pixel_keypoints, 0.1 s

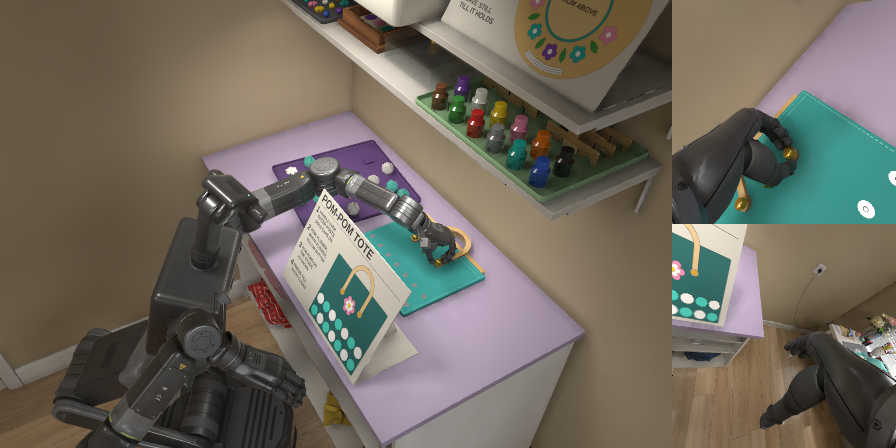R -130 325 1148, 2 73 68, 100 2 -6, 96, tips 15 -12 123, 21 106 124, 4 106 125, -13 107 122, -28 104 102. L 296 102 1673, 3 73 68, -97 18 -15, 20, tips 15 -29 124, 24 -63 125, 6 -64 125, -10 -42 58, -22 -41 52. Base. Camera 2060, -3 -73 -68

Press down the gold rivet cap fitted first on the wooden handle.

R428690500405741500463744500 L605506500592553500608548500t500502500i500497500m500498500r500501505l501501505 B500500500
